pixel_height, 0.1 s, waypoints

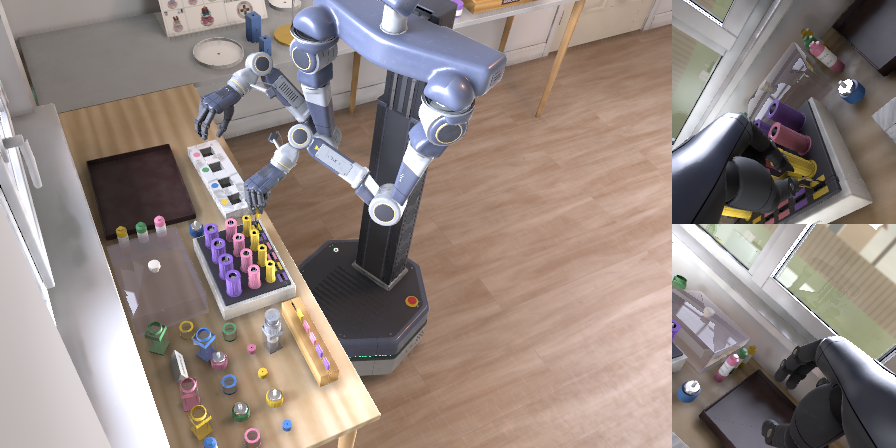R -271 1206 1416, -30 90 -31, -64 -43 -63, 42, tips 15 18 124, 24 75 126, 6 75 125, -10 40 66, -22 39 60. L -133 1321 1239, -4 95 -32, 85 20 49, 0, tips 15 -38 125, 16 -55 126, 6 -45 62, -10 -43 56, -22 -42 51. Base. Camera 1442, 5 74 67, 100 -7 0

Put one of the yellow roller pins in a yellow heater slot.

R211132237500500500499t500500500i500500500m500500500r500500500l500500500 L256210115500501500500t501489495i502511496m500500500r500500500l501501501 B500501500
